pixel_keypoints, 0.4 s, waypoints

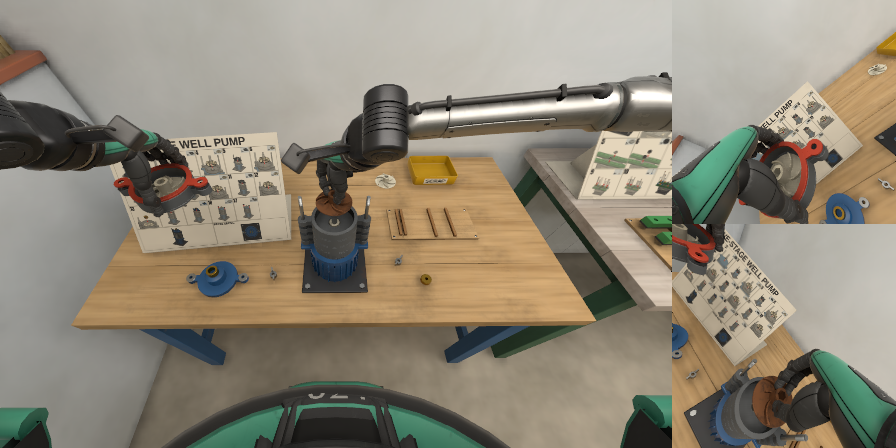R -4 -58 487, 0 62 79, -42 -72 56, 12, tips 14 34 124, 24 61 125, 6 61 125, -10 43 56, -22 42 51. L -291 -67 439, 0 56 83, -1 83 -56, 93, tips 15 4 125, 21 -104 124, 4 -105 126, -13 -103 122, -28 -101 104. Base. Head 0 49. Camera 621, 0 -62 -78

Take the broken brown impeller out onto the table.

R522341398520442424514430412t501513496i498493498m500494497r500500500l500500500 L284350498321475509342412490t499484502i500505501m500508501r501505501l500498500 B500500500
